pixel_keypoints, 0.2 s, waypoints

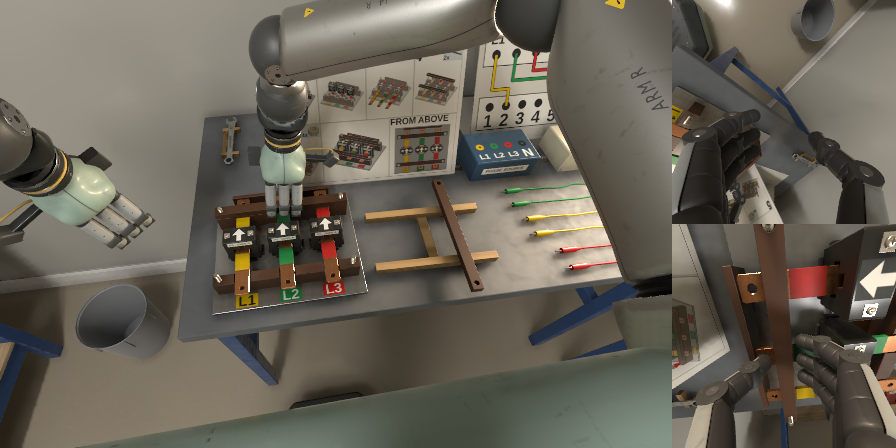R -105 -46 658, -13 60 79, 14 80 -59, 28, tips 0 -23 144, 23 22 147, 0 22 147, -23 22 147. L -340 -19 515, -9 26 96, -74 -67 11, 54, tips 0 37 145, 23 -35 147, 0 -35 147, -23 -35 147. Base. Head -9 56. Camera 591, 0 -56 -83

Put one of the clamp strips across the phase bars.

R454377447453434461452466454t500499500i500500500m500500500r500500500 L228437501265455501298505500t500500500i500500500m500500500r500500500 B500500500 E501500
